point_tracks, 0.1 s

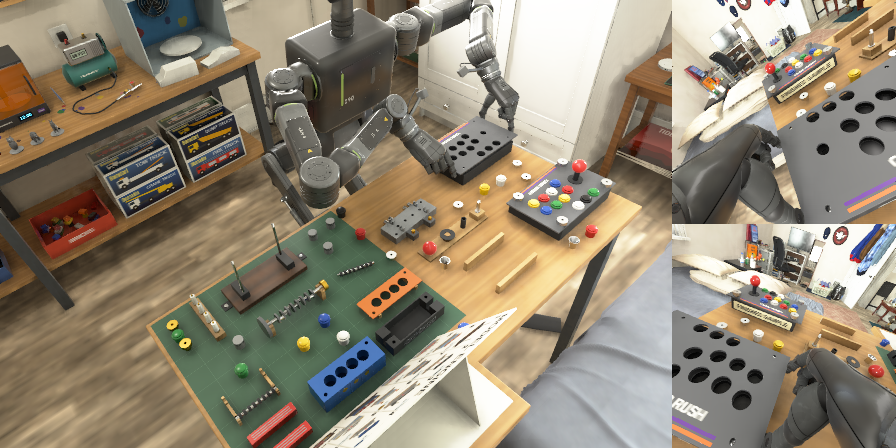R 293 -162 1382, 39 50 77, 62 48 -62, 63, tips 16 -9 122, 16 95 126, 6 44 74, -10 40 66, -21 39 59. L 490 -302 1488, 5 77 64, -64 -47 61, 64, tips 14 8 122, 15 -98 126, 6 -44 74, -10 -40 67, -22 -39 59. Base. Camera 1735, -10 -70 -70
0: (428.6, 138.6, 1.289)
1: (427.9, 159.8, 1.407)
2: (450.1, 171.7, 1.356)
3: (0.016, -0.009, 0.122)
4: (0.016, 0.095, 0.126)
5: (0.006, 0.044, 0.074)
6: (-0.010, 0.040, 0.066)
7: (-0.021, 0.039, 0.059)
10: (502.7, 86.2, 1.411)
11: (484.8, 119.0, 1.513)
12: (507.9, 128.4, 1.462)
13: (0.014, 0.008, 0.122)
14: (0.015, -0.098, 0.126)
15: (0.006, -0.044, 0.074)
16: (-0.010, -0.040, 0.067)
17: (-0.022, -0.039, 0.059)
base: (0.000, 0.000, 0.000)

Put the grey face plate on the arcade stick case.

0: (429.3, 139.5, 1.293)
1: (428.7, 160.5, 1.411)
2: (450.4, 172.0, 1.361)
3: (0.019, -0.009, 0.123)
4: (0.019, 0.092, 0.127)
5: (0.006, 0.043, 0.074)
10: (501.9, 87.9, 1.413)
11: (484.1, 120.6, 1.515)
12: (507.1, 130.1, 1.463)
13: (0.019, 0.008, 0.122)
14: (0.018, -0.098, 0.126)
17: (-0.021, -0.039, 0.059)
